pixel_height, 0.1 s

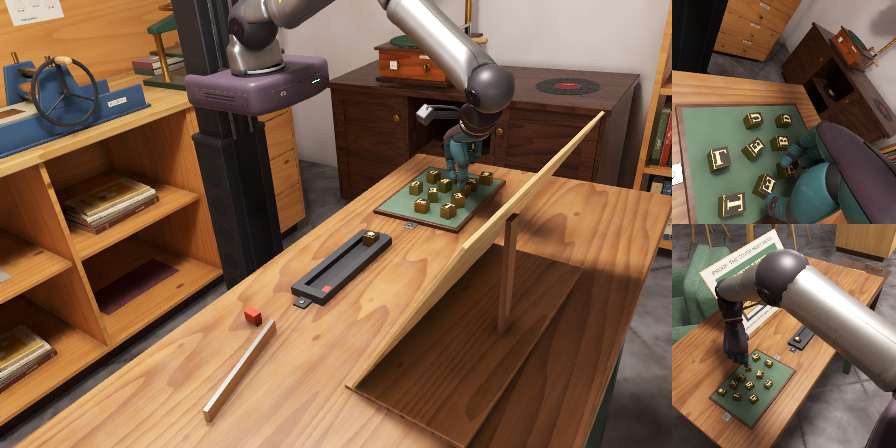R 201 457 974, 0 100 0, -12 0 99, 19, tips 14 23 124, 15 71 125, 7 43 74, -10 41 66, -21 39 59. Base. Camera 528, -4 48 87, 100 9 0

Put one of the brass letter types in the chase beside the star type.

R457178070500496500499t500500500i500499501m500500500r500500500l500500499
